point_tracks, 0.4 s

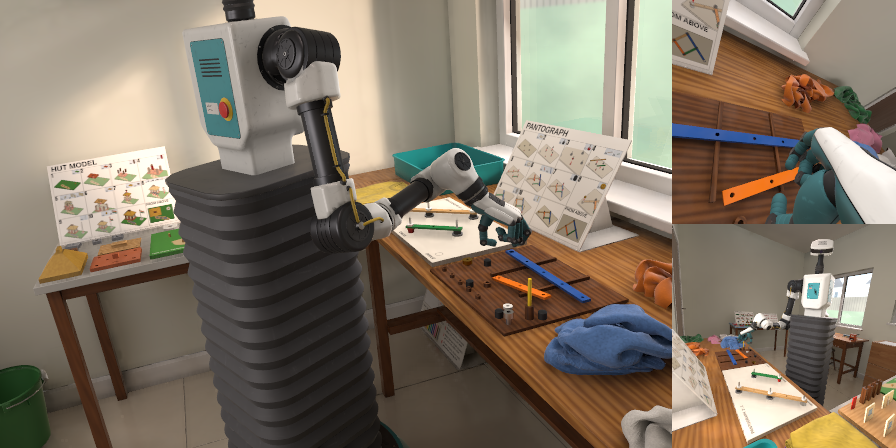R 380 54 1286, 12 93 34, 95 -1 -32, 18, tips 17 24 107, 17 70 108, 6 43 74, -10 40 66, -21 39 60. Base. Camera 634, -12 -93 -34
0: (502.1, 196.7, 1.246)
1: (494.5, 247.1, 1.292)
2: (512.0, 247.2, 1.280)
3: (0.017, 0.024, 0.107)
4: (0.017, 0.070, 0.108)
5: (0.006, 0.043, 0.074)
6: (-0.010, 0.040, 0.066)
7: (-0.021, 0.039, 0.060)
base: (0.000, 0.000, 0.000)

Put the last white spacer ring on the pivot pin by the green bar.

0: (502.2, 196.7, 1.246)
1: (494.6, 247.1, 1.292)
2: (512.0, 247.2, 1.280)
5: (0.006, 0.044, 0.074)
base: (0.000, 0.000, -0.159)
